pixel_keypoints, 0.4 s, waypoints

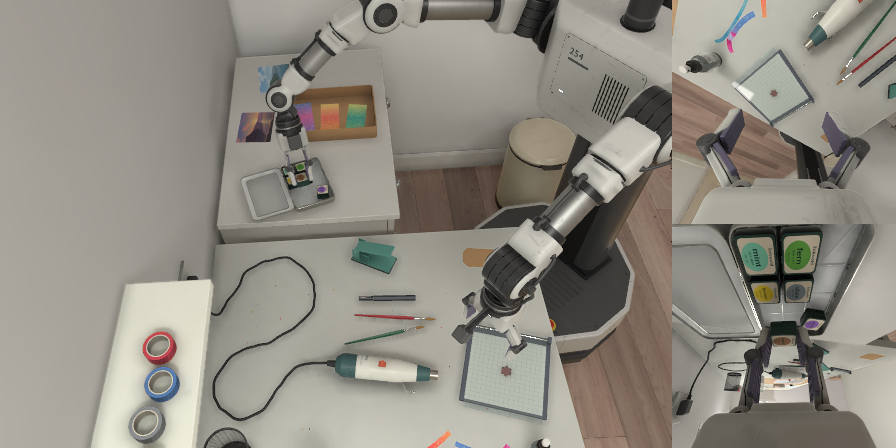R -91 -124 1533, 19 87 46, 94 -29 15, 32. L 286 205 1094, 6 60 80, -59 -62 51, 96. Camera 1208, -6 -60 -80

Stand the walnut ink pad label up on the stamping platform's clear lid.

R475372464478441466494433466 L664608523631624516675663543
